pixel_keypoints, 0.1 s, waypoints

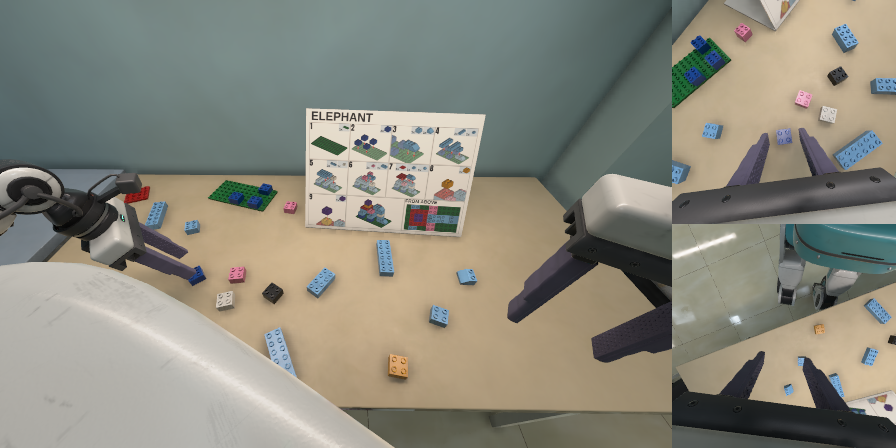R 244 112 266, 0 69 73, -87 -37 34, 70. L -325 81 521, 27 50 82, 60 58 -55, 54. Base. Head 30 47. Camera 503, 0 -69 -73

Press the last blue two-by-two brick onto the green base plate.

R828557505772684503675621503 L297522521354575522346545512 B500500500 E498500
